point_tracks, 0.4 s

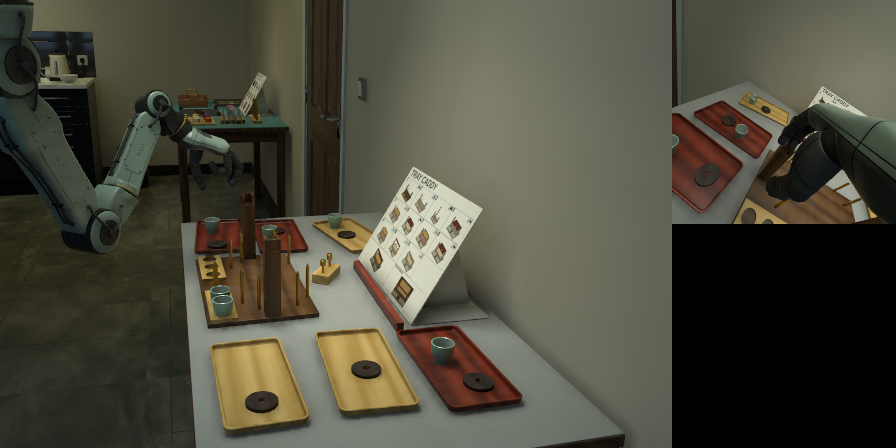R -317 -113 1691, 7 89 45, 94 -20 26, 58, tips 20 18 149, 31 94 150, 8 94 150, -13 48 80. Base. Camera 648, 2 -95 -31
0: (208.9, 137.7, 1.637)
1: (201.4, 183.3, 1.681)
2: (230.3, 177.8, 1.701)
3: (0.020, 0.018, 0.149)
4: (0.031, 0.094, 0.150)
5: (0.008, 0.094, 0.150)
6: (-0.013, 0.048, 0.080)
base: (0.000, 0.000, 0.000)

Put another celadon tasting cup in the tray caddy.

0: (237.5, 151.7, 1.736)
1: (228.1, 195.5, 1.767)
2: (253.7, 189.9, 1.803)
3: (0.019, 0.018, 0.149)
5: (0.008, 0.095, 0.150)
